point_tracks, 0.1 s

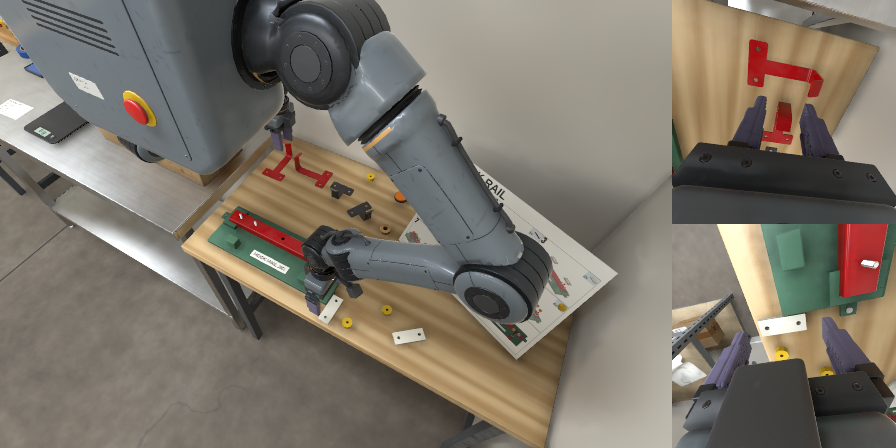R -25 169 923, 0 59 81, 52 -69 50, 90. L -165 -258 1181, 1 59 81, 47 -72 51, 42. Base. Camera 917, -1 -59 -81
0: (323.5, 268.1, 0.826)
1: (312.6, 310.4, 0.896)
2: (336.6, 275.3, 0.951)
10: (277.3, 108.6, 1.084)
11: (287.6, 134.6, 1.197)
12: (276.9, 146.6, 1.165)
base: (0.000, 0.000, 0.000)

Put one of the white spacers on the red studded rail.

0: (327.7, 276.3, 0.828)
1: (316.5, 318.0, 0.897)
2: (340.2, 282.5, 0.952)
10: (277.3, 108.6, 1.084)
11: (287.7, 134.5, 1.197)
12: (276.9, 146.6, 1.165)
